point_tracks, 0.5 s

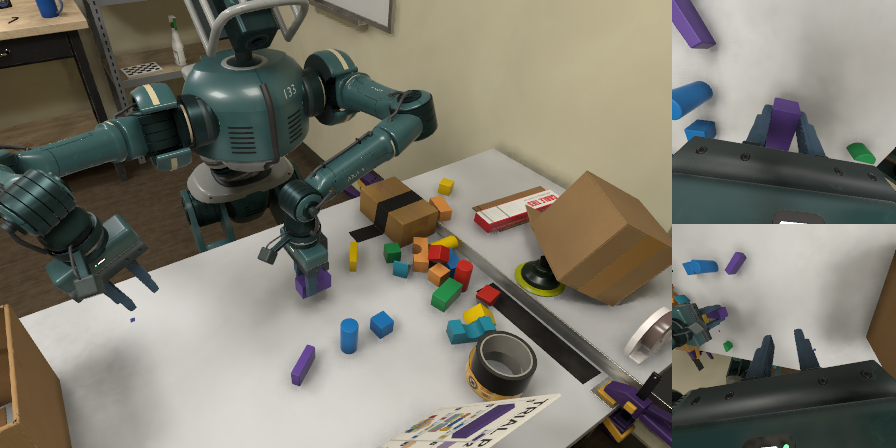R -294 103 680, 23 61 76, -71 64 -29, 29. L -61 121 933, 1 77 63, -52 -54 66, 33. Base. Camera 744, 0 -78 -63
0: (85.7, 245.9, 0.590)
1: (151.5, 280.9, 0.688)
2: (123.7, 303.3, 0.673)
10: (302.1, 238.0, 0.857)
11: (299.2, 274.2, 0.951)
12: (311.6, 290.3, 0.916)
base: (0.000, 0.000, 0.000)

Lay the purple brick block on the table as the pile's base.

0: (85.7, 245.5, 0.589)
1: (151.6, 280.5, 0.687)
2: (123.8, 303.0, 0.673)
10: (302.6, 244.6, 0.868)
11: (303.0, 284.7, 0.950)
12: (307.5, 290.9, 0.937)
